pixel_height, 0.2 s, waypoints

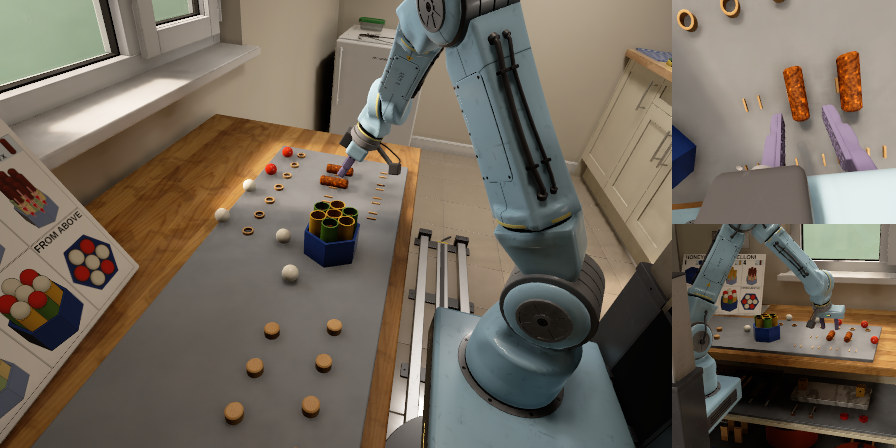R 52 426 799, -41 91 11, 25 -1 97, 38. Base. Camera 495, 5 59 81, 100 -8 0

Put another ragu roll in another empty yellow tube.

R342174057500498500500 B500500500
